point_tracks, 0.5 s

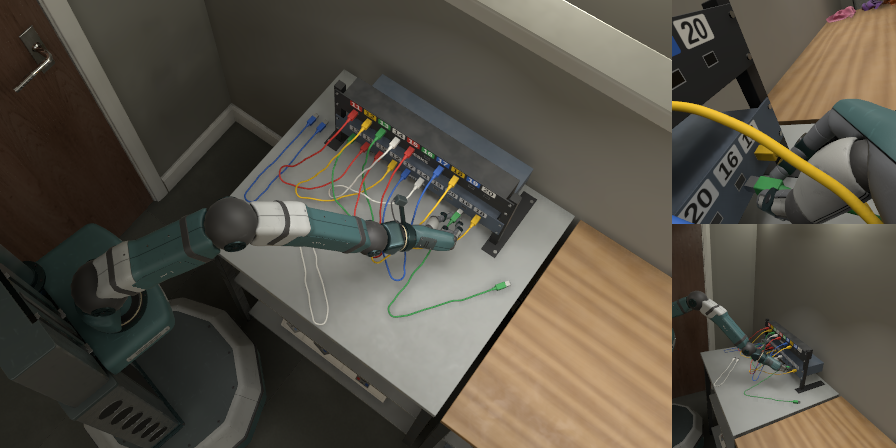R 274 -9 1712, 50 -45 74, 81 55 -21, 3, tips 16 33 124, 16 58 126, 6 45 62. Base. Camera 2480, -1 -38 -92
0: (431.8, 243.2, 1.624)
1: (448.4, 216.2, 1.715)
2: (456.8, 221.7, 1.710)
3: (0.016, 0.033, 0.124)
4: (0.016, 0.058, 0.126)
5: (0.006, 0.045, 0.062)
base: (0.000, 0.000, 0.000)

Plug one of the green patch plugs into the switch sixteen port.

0: (435.0, 240.3, 1.627)
1: (451.7, 213.6, 1.718)
2: (458.9, 218.4, 1.714)
3: (0.017, 0.042, 0.122)
4: (0.017, 0.048, 0.123)
